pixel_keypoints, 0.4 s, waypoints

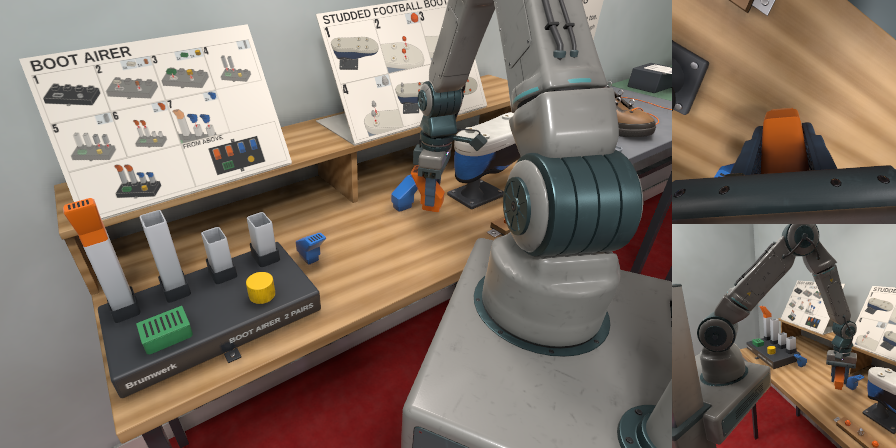R 218 -65 1011, 5 83 56, -39 53 -75, 39. Base. Camera 603, -5 -83 -56

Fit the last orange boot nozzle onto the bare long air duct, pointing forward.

R554369430551440435556456436 B500500500
